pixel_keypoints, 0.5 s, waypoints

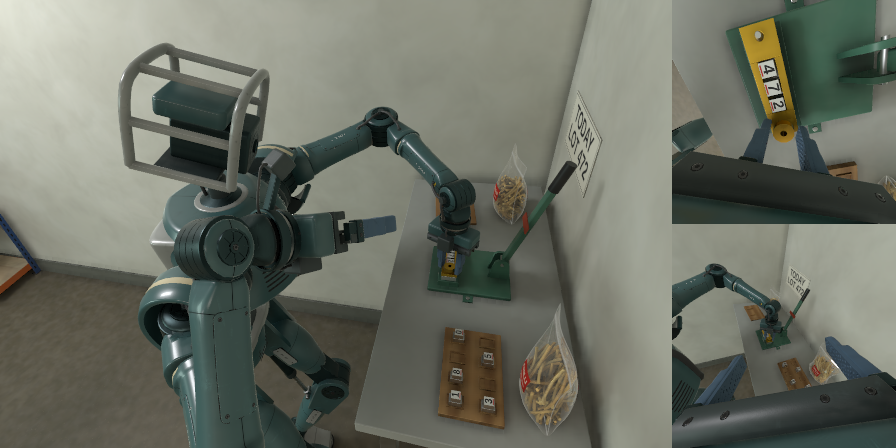R 21 3 558, 67 -10 73, 73 -4 -68, 110. L 283 103 1020, 9 79 60, 73 36 -58, 35. Base. Camera 1671, -10 -79 -60

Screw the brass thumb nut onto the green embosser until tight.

R447518500 L616503500616560514607560485
